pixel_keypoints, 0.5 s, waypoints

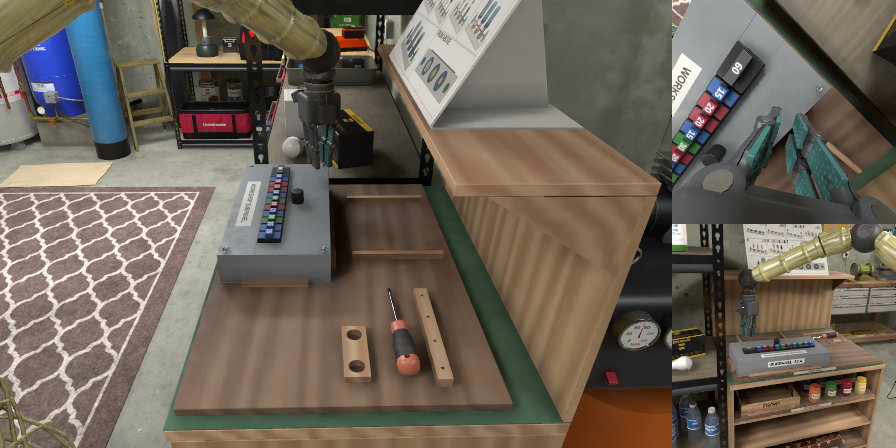R -37 -152 1109, -1 86 50, 90 -21 38, 18. Camera 558, 1 -86 -50

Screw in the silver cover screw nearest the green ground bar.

R480334443479421434483409457
